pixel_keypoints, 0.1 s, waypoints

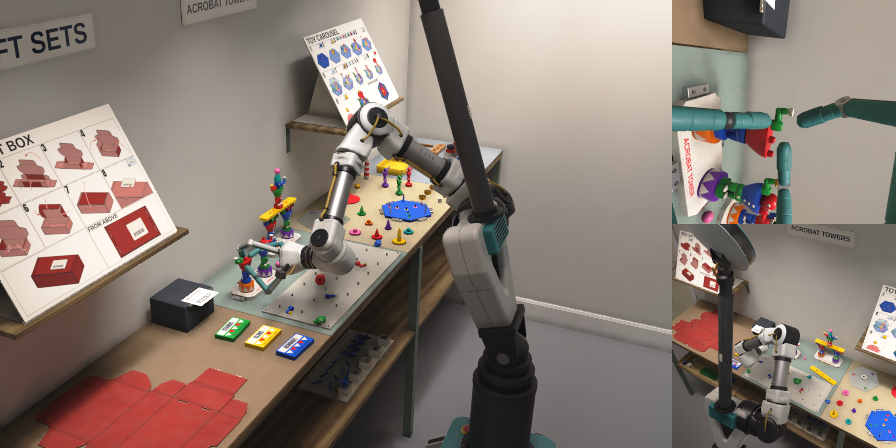R -256 93 2005, -89 5 45, -3 -100 5, 29, tips 0 -21 167, 18 10 167, -18 10 167. Camera 1002, 0 -91 -40

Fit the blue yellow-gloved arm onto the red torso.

R448548493411574494410542497t500500500i500500500m500500500
